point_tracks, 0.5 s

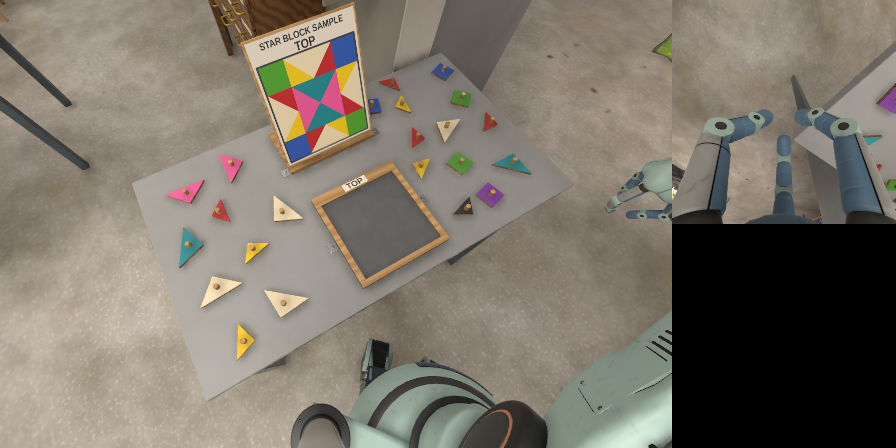R 631 -40 660, 0 40 91, -63 -71 31, 30, tips 0 -23 147, 20 11 147, -20 11 147. Base. Head 21 67. Camera 714, 0 -39 -92
0: (679.5, 174.7, 0.550)
1: (633.1, 212.8, 0.652)
2: (611.8, 197.1, 0.667)
3: (0.000, -0.023, 0.147)
4: (0.020, 0.011, 0.147)
5: (-0.020, 0.011, 0.147)
base: (0.000, 0.000, 0.000)
head: (0.366, 1.167)

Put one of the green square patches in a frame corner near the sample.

0: (679.3, 174.5, 0.550)
1: (633.1, 212.7, 0.652)
2: (611.6, 196.8, 0.668)
3: (0.000, -0.024, 0.147)
5: (-0.020, 0.012, 0.147)
base: (0.076, -0.063, 0.250)
